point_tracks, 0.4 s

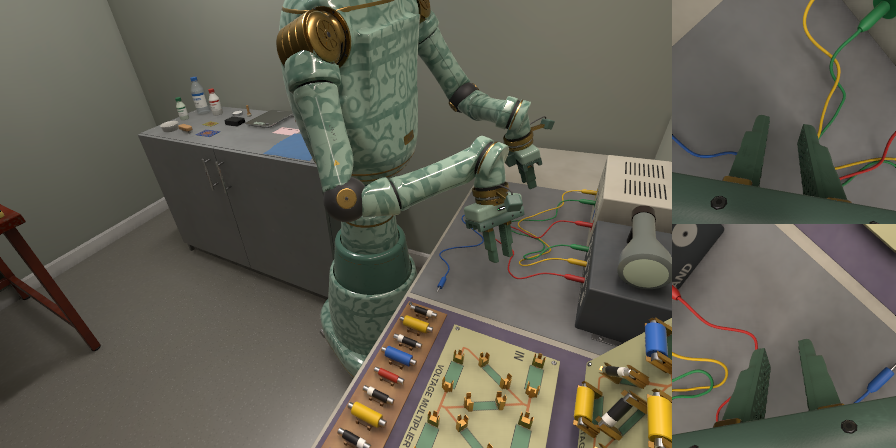R 352 63 806, 26 93 27, -91 32 -24, 26. L 532 -119 1038, 45 73 51, 5 56 -83, 26. Base. Camera 641, -11 -82 -56
0: (491.0, 199.6, 0.774)
1: (507.9, 248.9, 0.812)
2: (490.5, 256.3, 0.800)
10: (519.0, 143.6, 0.977)
11: (531.7, 183.9, 1.019)
12: (523.8, 176.2, 1.057)
base: (0.000, 0.000, 0.000)

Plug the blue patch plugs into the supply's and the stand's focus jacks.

0: (451.1, 208.1, 0.813)
1: (463.2, 259.5, 0.841)
2: (442.0, 260.8, 0.846)
10: (495.1, 141.3, 1.064)
11: (506.8, 175.1, 1.124)
12: (494.7, 169.6, 1.159)
